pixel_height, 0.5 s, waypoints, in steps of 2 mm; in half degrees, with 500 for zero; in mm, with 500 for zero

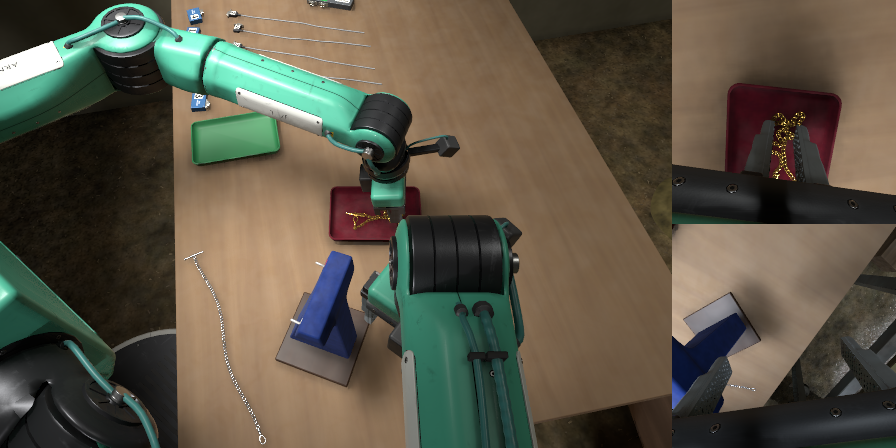R 69 532 154, 0 100 0, 79 0 -62, 110. L 76 700 436, 17 99 -1, -10 1 -100, 20. Camera 1530, -3 86 50, 100 4 0

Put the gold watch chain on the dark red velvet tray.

R416343499500500500500 L391188446500500500500
